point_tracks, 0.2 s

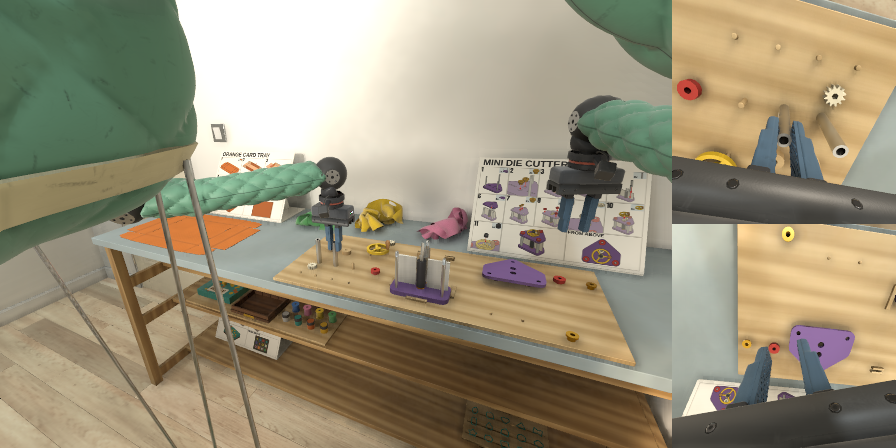R 494 3 665, 5 93 36, -99 1 13, 30. L -4 63 914, 5 93 36, -89 -12 44, 14. Base. Camera 458, -5 -93 -36
0: (585.9, 167.1, 0.623)
1: (585.7, 224.5, 0.662)
2: (559.8, 224.6, 0.668)
10: (331.3, 204.9, 0.872)
11: (328.5, 244.1, 0.922)
12: (339.0, 245.8, 0.907)
base: (0.000, 0.000, 0.000)

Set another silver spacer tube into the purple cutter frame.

10: (331.1, 201.9, 0.869)
11: (330.5, 241.6, 0.916)
12: (336.8, 242.6, 0.907)
